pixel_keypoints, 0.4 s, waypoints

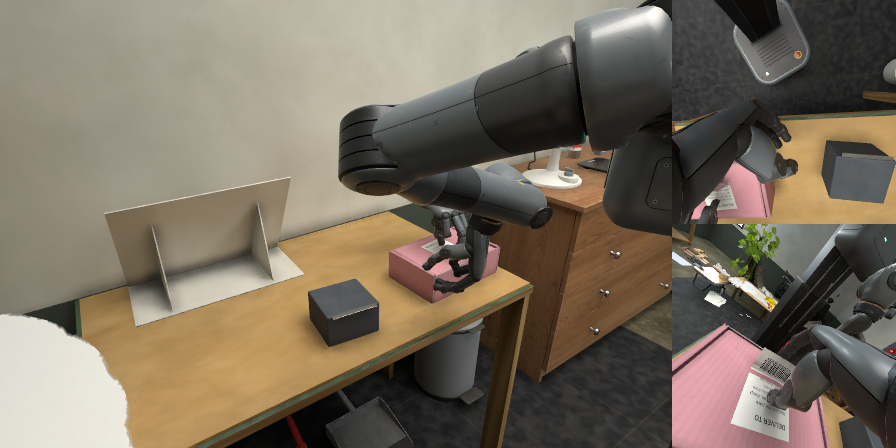R 286 45 1038, 17 96 21, 49 11 -87, 48, tips 17 15 124, 26 79 125, 6 80 125, -13 41 66. L 203 103 847, -74 39 55, -54 -83 -13, 28, tips 17 -24 124, 26 -69 125, 6 -69 124, -13 -40 67. Base. Camera 592, -3 -91 -41

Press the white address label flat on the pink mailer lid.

R614459478609526483633533475t500496500i501504500m500503500r500500501 L653543499591558499605590500t500500500i500500500m500501500r500501500 B500500500
